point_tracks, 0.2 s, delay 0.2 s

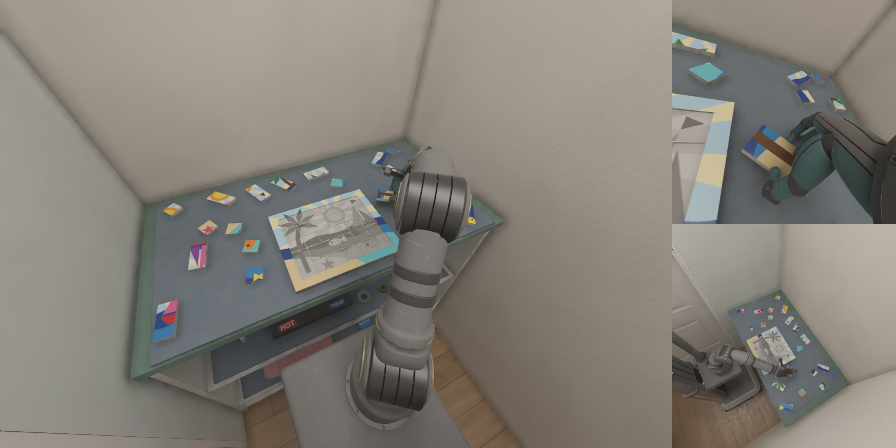R 176 -90 806, -30 70 65, 19 -63 76, 24, tips 13 14 91, 13 64 92, 5 37 56. Base. Camera 583, 0 -67 -74
0: (406.8, 164.4, 0.728)
1: (388.7, 199.4, 0.789)
2: (389.0, 192.1, 0.822)
3: (0.013, 0.014, 0.091)
4: (0.013, 0.064, 0.092)
5: (0.005, 0.037, 0.056)
base: (0.000, 0.000, 0.000)

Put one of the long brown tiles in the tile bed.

0: (384.4, 178.1, 0.659)
1: (364.7, 211.0, 0.733)
2: (368.2, 206.0, 0.754)
3: (0.013, 0.022, 0.089)
4: (0.015, 0.055, 0.089)
5: (0.005, 0.037, 0.054)
